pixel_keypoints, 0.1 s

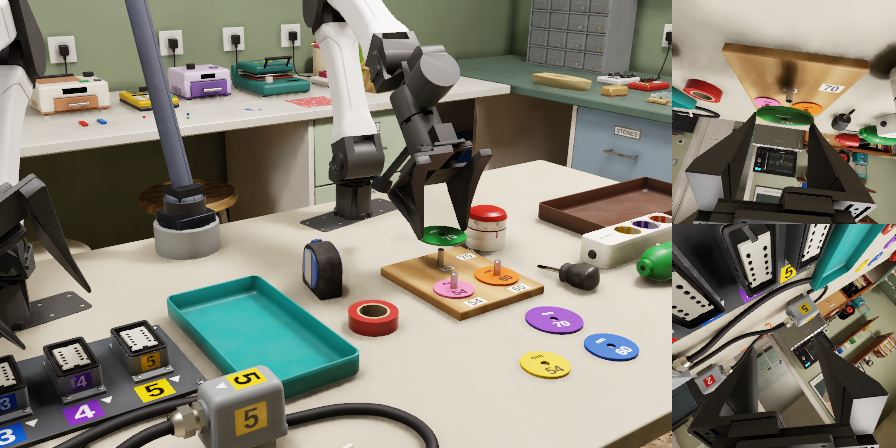R -272 82 693, 76 63 -16, 62 -63 46, 75. L 146 4 1019, 29 90 -32, 90 -15 40, 69. Camera 422, 0 -94 -34

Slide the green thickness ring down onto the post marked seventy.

L574400507626504506577519508
